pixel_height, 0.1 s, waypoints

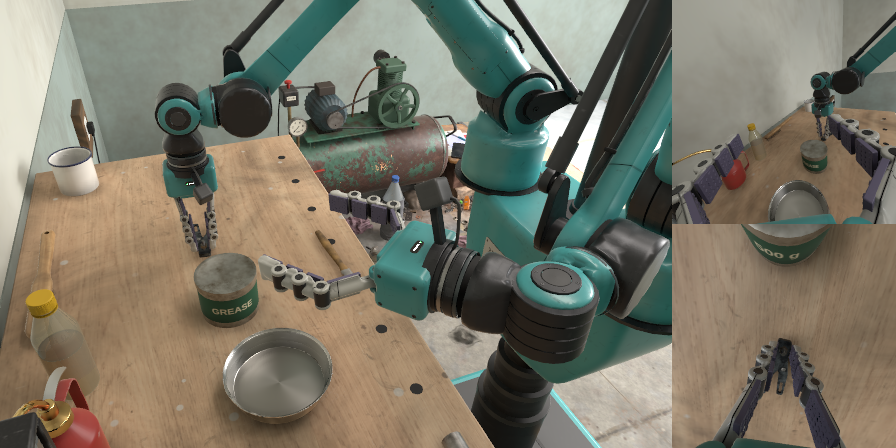R -243 584 752, 0 100 0, -96 0 -27, 19. L -37 328 438, -85 7 53, 53 -5 85, 116. Camera 619, 0 59 81, 100 -1 0

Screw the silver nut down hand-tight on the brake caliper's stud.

R201238034500384500500 L298229291500500500500
